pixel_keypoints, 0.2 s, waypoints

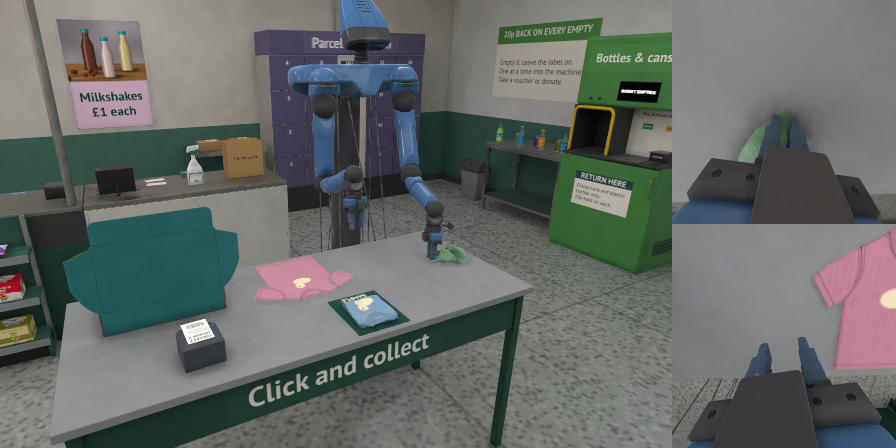R 89 8 1908, 7 97 22, -80 18 -57, 40. L 429 144 1987, 1 94 34, -19 -33 92, 14. Base. Camera 830, -1 -94 -34

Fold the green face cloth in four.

R518460500 L596509502592545499594548505 B500500500
